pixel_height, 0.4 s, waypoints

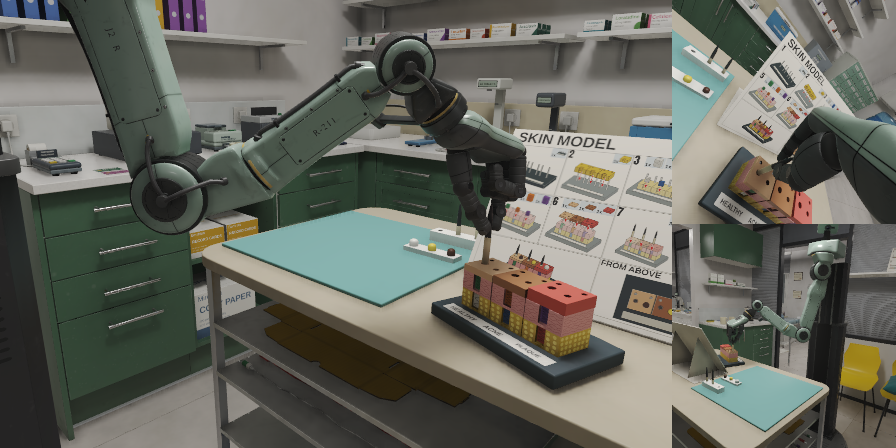R 224 192 711, 18 97 -14, 88 -10 47, 0, tips 19 45 148, 22 68 150, 8 54 76, -13 51 68. Base. Camera 347, 0 27 96, 100 -1 0

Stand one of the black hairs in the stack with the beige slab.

R488223150500500500501t502507498i501494498m500499500r500499500 B500500500
